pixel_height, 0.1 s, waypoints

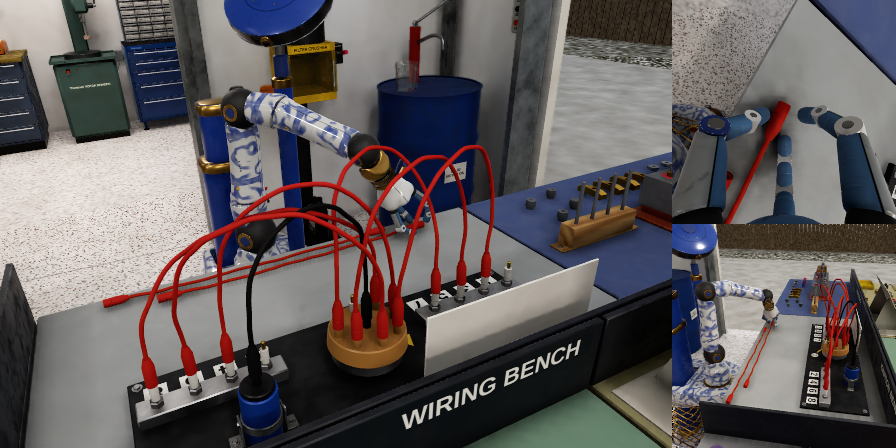R 175 569 1126, 51 84 20, 45 -6 -89, 36, tips 0 -27 146, 23 13 147, -21 13 145. Base. Camera 592, -2 45 89, 100 4 0

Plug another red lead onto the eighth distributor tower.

R414224015500501501490t500506500i494497500m502498501 B500500500
